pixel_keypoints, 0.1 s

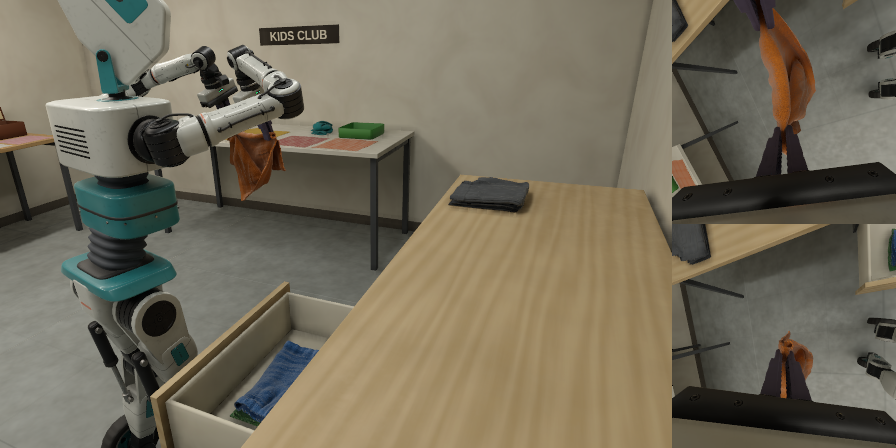R -220 -291 1540, 25 77 58, -61 59 -53, 8. L -359 -329 1649, 25 77 59, -61 59 -53, 8. Base. Camera 1436, -3 -93 -36

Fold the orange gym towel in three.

R420316500434364498431368502 L384312499396361501399357498 B502500501
